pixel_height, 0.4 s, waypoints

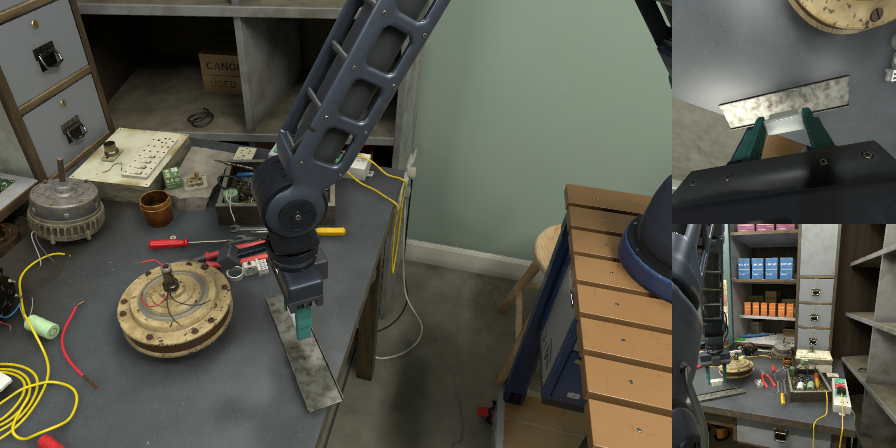R -57 601 513, 0 100 0, -36 0 93, 50. Camera 674, 0 64 77, 100 0 0

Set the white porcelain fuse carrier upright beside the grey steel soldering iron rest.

R297327045500500500490
